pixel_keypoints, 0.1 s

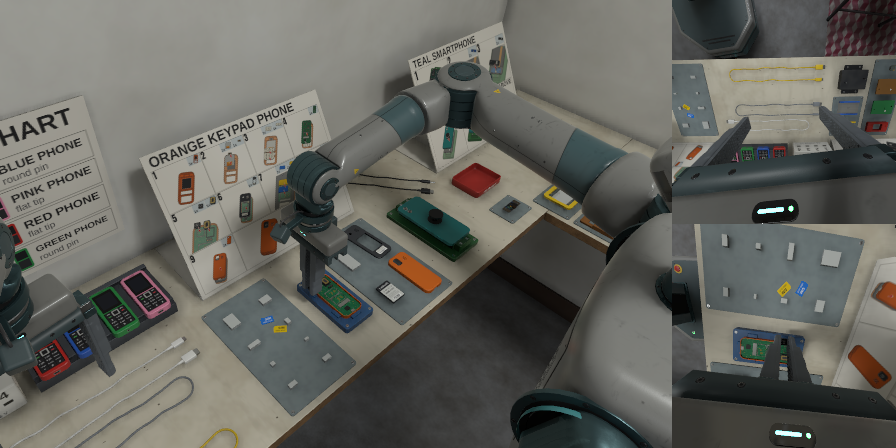R -47 118 1007, -5 74 67, -69 -51 52, 11. L -339 215 620, -4 74 67, -63 50 -59, 128. Base. Camera 1616, 4 -74 -67

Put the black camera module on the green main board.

R481511522485582522476572519 L182678500157835500273704500 B500500500
